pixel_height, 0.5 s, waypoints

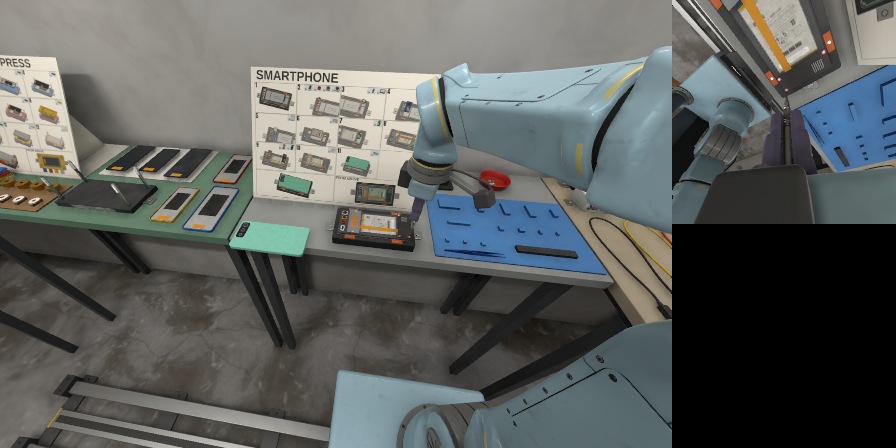R 151 325 343, 0 100 0, 47 0 88, 7. Base. Head 8 46. Camera 426, 0 72 70, 100 0 0

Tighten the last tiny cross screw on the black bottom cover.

R417212101500387501494 B500500500
